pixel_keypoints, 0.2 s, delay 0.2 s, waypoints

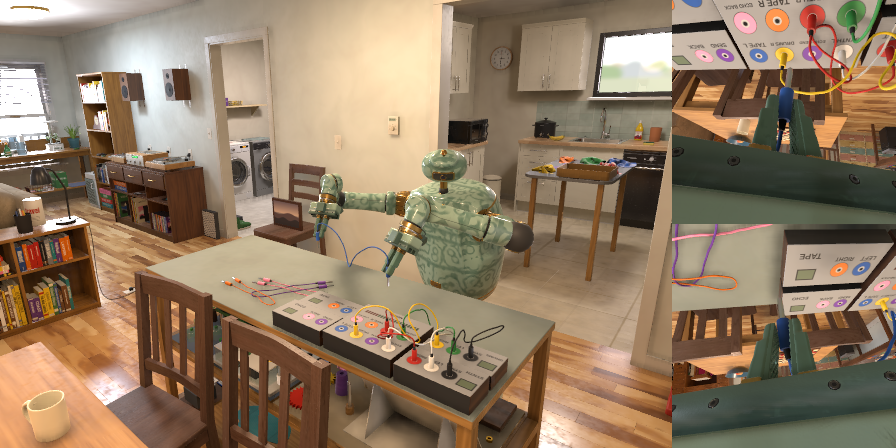R -64 39 1706, -22 93 -29, 90 8 -43, 13. L 154 136 1354, -47 88 -3, 47 23 -85, 13. Base. Camera 758, -3 -96 -28

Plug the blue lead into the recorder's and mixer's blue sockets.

R500485458490531456495532459 L542515500526570504522566497 B500500500
